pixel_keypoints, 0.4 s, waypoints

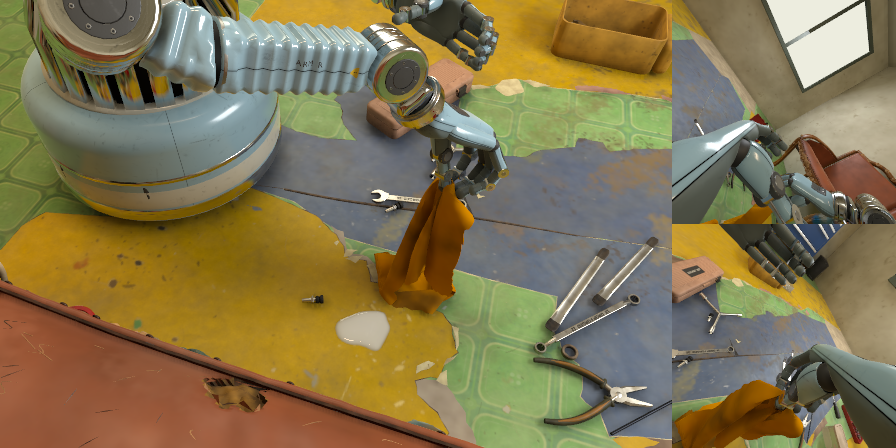R 162 -61 782, -16 81 57, 88 -15 45, 0, tips 16 84 125, 25 96 126, 6 97 127, -11 92 122, -28 95 107. L 158 -291 819, -42 59 -69, -90 -38 23, 108, tips 16 -23 126, 25 -155 127, 7 -155 127, -11 -156 122, -28 -156 103. Camera 836, 1 -62 -78

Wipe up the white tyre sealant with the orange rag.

R596412631568514606578513606t502515493i498489497m501494498r500500500l500501500 L624174500564192500644230500
